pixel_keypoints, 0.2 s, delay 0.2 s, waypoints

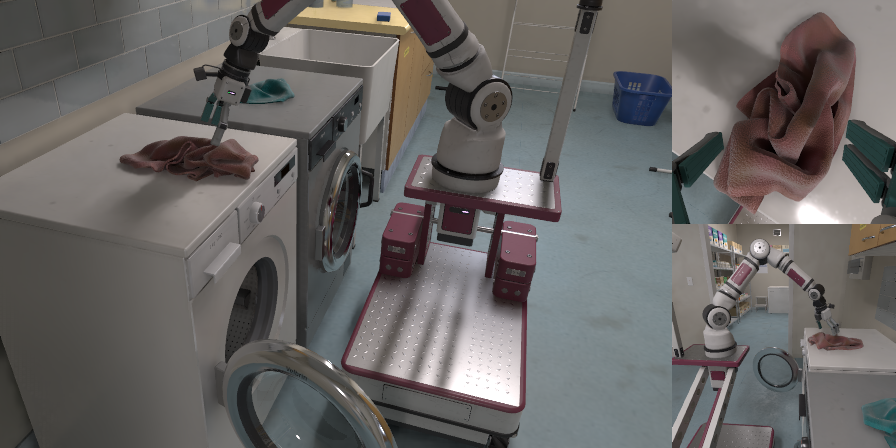R -293 -214 1321, -42 82 39, -27 -53 80, 120. Camera 1435, 4 -86 -51

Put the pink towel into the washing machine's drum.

R385323513368409513369372516
